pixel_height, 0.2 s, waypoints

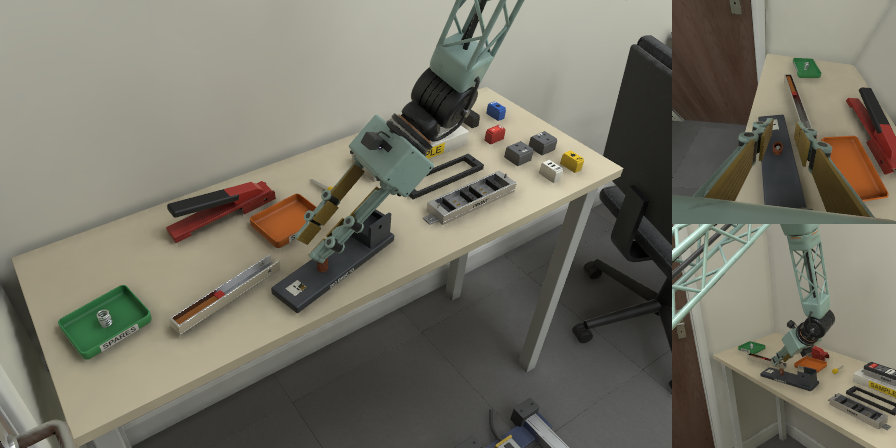R -39 751 808, -66 67 -36, -49 -1 87, 44. Base. Camera 842, 0 66 75, 100 0 0

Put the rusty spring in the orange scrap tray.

R333235092500505498500 B500500500
